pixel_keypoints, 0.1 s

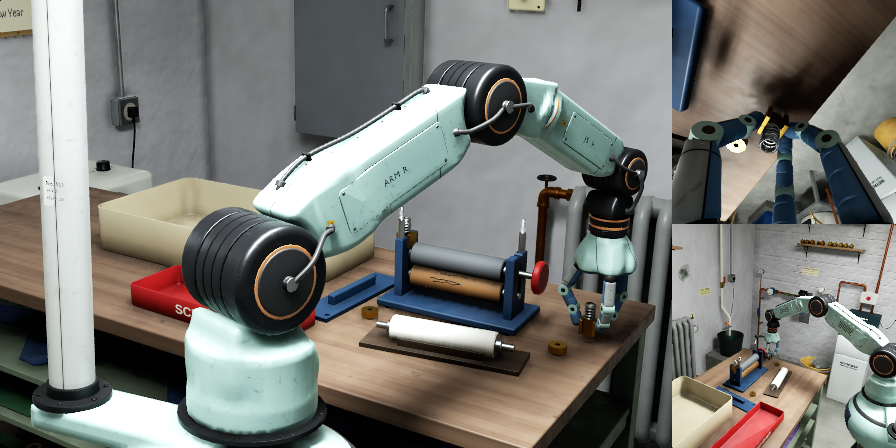R 420 156 1492, -1 96 30, 85 17 -50, 15, tips 0 -33 146, 5 4 146, -6 4 146. Base. Camera 638, 0 -95 -30

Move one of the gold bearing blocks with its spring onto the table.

R768542500747644502772652500t500519493i479487484m519487484 B500500500
